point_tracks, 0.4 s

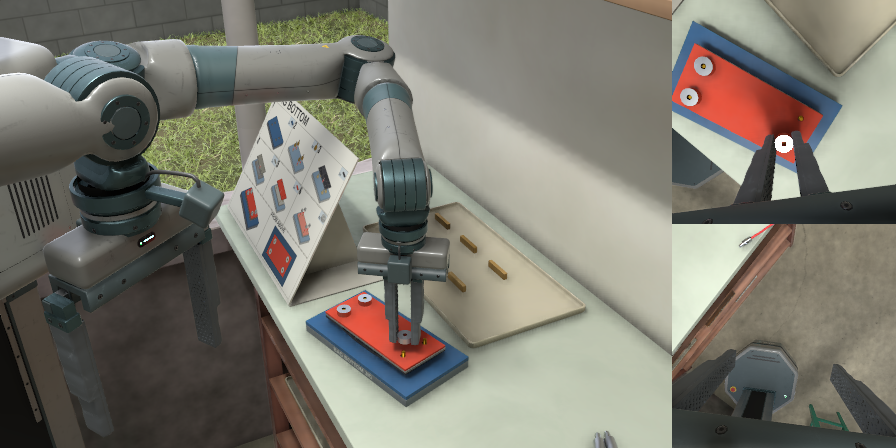R -166 138 694, 5 87 50, -56 44 -70, 128. L 107 170 1162, 6 87 50, 97 7 -24, 22. Camera 809, -5 -86 -50
0: (132.3, 263.0, 0.634)
1: (210.7, 328.9, 0.745)
2: (93.2, 421.4, 0.642)
10: (402.9, 267.7, 1.102)
11: (417.4, 333.8, 1.157)
12: (390.4, 330.9, 1.167)

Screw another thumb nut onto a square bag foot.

0: (132.3, 263.3, 0.634)
1: (210.7, 329.1, 0.745)
2: (93.1, 421.7, 0.642)
10: (402.1, 275.9, 1.096)
11: (409.4, 341.1, 1.153)
12: (396.5, 339.9, 1.158)
